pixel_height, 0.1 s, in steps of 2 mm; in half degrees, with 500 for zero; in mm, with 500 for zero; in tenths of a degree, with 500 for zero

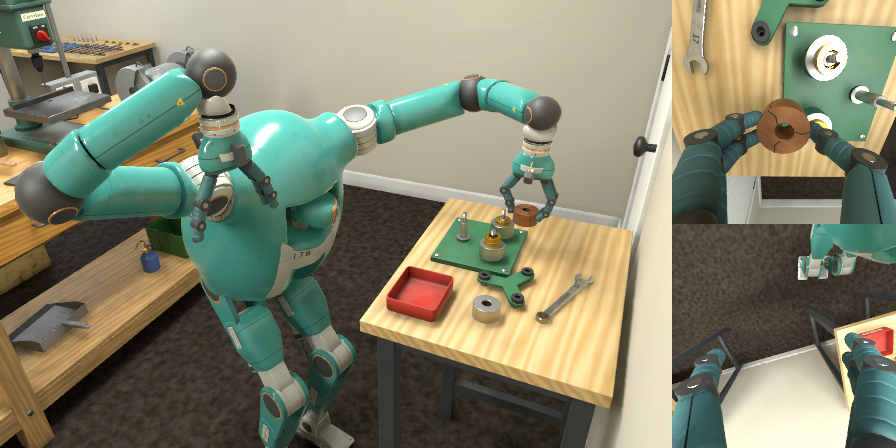R -190 430 789, 0 100 0, 68 0 73, 126, tips 0 -75 146, 12 74 147, -12 74 147. L 411 626 1108, -2 100 2, -87 -2 49, 47, tips 0 33 145, 12 -31 146, -12 -30 146. Base. Camera 1591, -3 50 87, 100 5 0

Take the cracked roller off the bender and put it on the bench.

R234214580 L543223467500500499486t500472491i500520494m500520495
